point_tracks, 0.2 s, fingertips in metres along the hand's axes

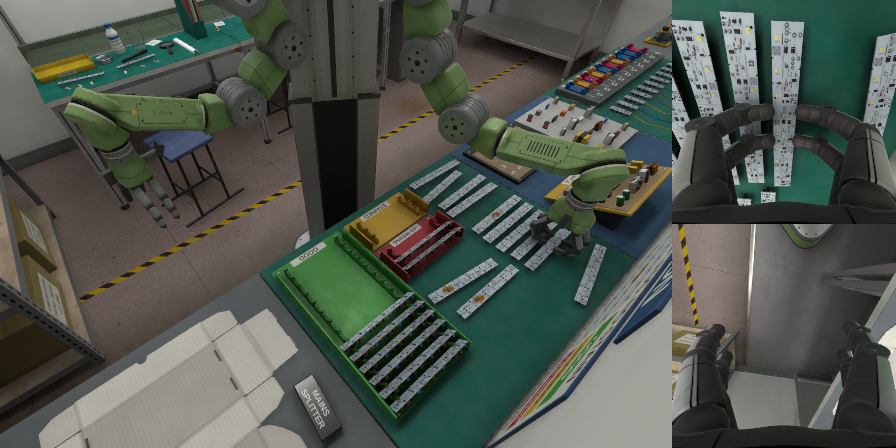R -452 -46 854, 4 67 74, 78 44 -44, 126, tips 18 -74 147, 18 74 147, -18 74 147, -18 -74 147. L 562 54 908, 4 67 74, 64 55 -54, 19, tips 18 18 130, 18 -17 130, -18 -17 129, -18 17 130. Base. Camera 736, -4 -67 -74
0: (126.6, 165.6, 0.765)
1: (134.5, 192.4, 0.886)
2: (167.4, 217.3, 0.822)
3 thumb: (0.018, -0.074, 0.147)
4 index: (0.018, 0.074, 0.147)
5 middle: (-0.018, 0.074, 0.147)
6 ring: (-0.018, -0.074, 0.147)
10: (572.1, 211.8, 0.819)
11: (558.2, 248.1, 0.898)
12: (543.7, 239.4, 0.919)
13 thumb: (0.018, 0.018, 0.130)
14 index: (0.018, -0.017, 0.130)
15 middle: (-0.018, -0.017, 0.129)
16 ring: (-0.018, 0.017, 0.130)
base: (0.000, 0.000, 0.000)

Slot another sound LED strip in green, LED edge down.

0: (126.6, 165.6, 0.765)
1: (134.6, 192.4, 0.886)
2: (167.4, 217.3, 0.822)
10: (577.0, 204.3, 0.800)
11: (559.5, 240.4, 0.883)
12: (550.3, 235.0, 0.896)
13 thumb: (0.018, 0.016, 0.129)
14 index: (0.018, -0.014, 0.128)
15 middle: (-0.018, -0.013, 0.128)
16 ring: (-0.018, 0.013, 0.128)
